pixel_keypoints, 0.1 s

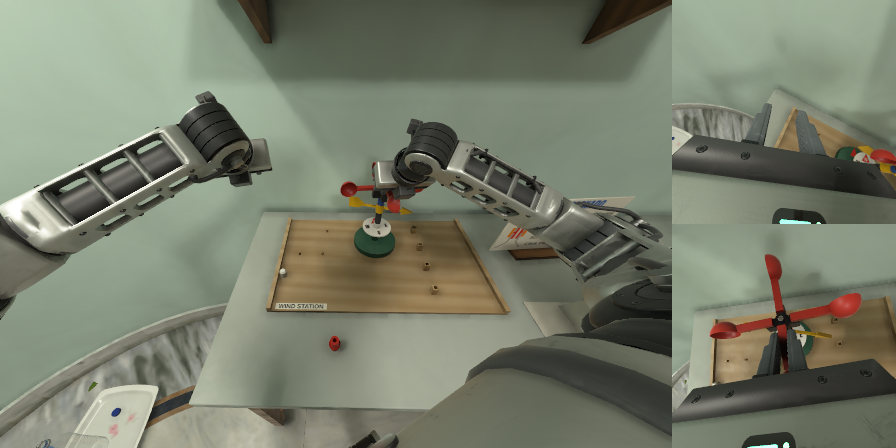R 126 -84 542, -7 13 99, 100 -6 7, 11. L -193 -116 486, -21 -3 98, 96 -19 20, 35. Base. Head -26 43. Camera 547, 0 -73 -68

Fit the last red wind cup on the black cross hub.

R569425516547451513554450512 L397397502424416502398422502 B500500500
